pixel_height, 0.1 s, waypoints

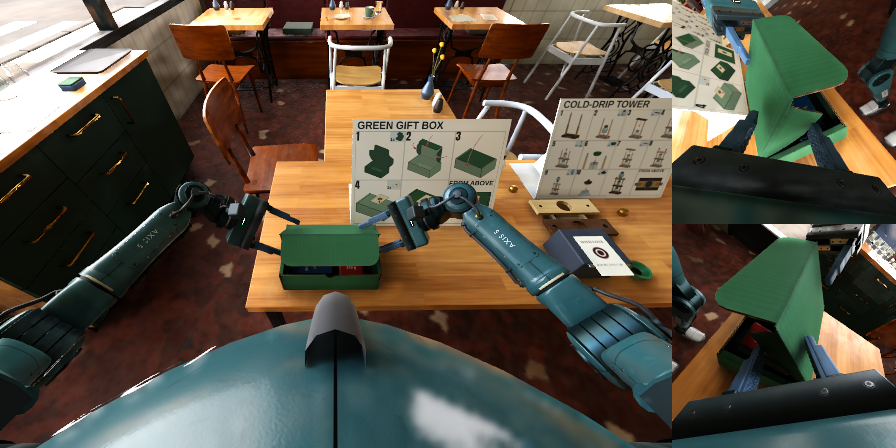R 81 496 374, -82 58 -1, -41 -58 70, 56. L -115 489 373, 81 58 0, -41 57 -71, 70. Base. Head 0 50. Camera 619, 0 77 64, 100 0 0

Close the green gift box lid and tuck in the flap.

R369237123500500500501 L277231145500500500499 B500500500 E502499
